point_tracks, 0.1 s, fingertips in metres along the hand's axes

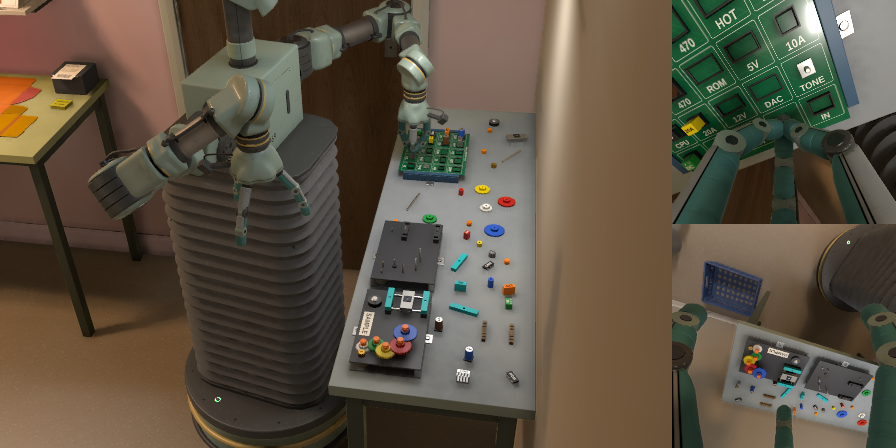R -139 -19 1472, 4 81 59, 38 -56 74, 142, tips 0 -82 147, 71 41 147, -71 41 147. L 213 -209 2159, 4 81 59, -14 59 -80, 0, tips 0 7 147, 6 -4 147, -6 -4 147. Base. Camera 1164, -4 -81 -59
0: (254.1, 158.0, 1.401)
1: (240.2, 237.7, 1.412)
2: (279.3, 190.1, 1.532)
3 thumb: (0.000, -0.082, 0.147)
4 index: (0.071, 0.041, 0.147)
5 middle: (-0.071, 0.041, 0.147)
10: (413.5, 107.5, 2.088)
11: (412.5, 148.5, 2.151)
12: (413.0, 144.7, 2.167)
13 thumb: (0.000, 0.007, 0.147)
14 index: (0.006, -0.004, 0.147)
15 middle: (-0.006, -0.004, 0.147)
base: (0.000, 0.000, 0.000)

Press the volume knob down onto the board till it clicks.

0: (253.9, 157.3, 1.402)
1: (240.0, 237.0, 1.413)
2: (279.1, 189.5, 1.533)
10: (415.4, 100.7, 2.060)
11: (414.9, 143.8, 2.117)
12: (414.2, 137.1, 2.145)
13 thumb: (0.000, 0.019, 0.146)
14 index: (0.016, -0.009, 0.146)
15 middle: (-0.016, -0.010, 0.146)
base: (0.000, 0.000, 0.001)
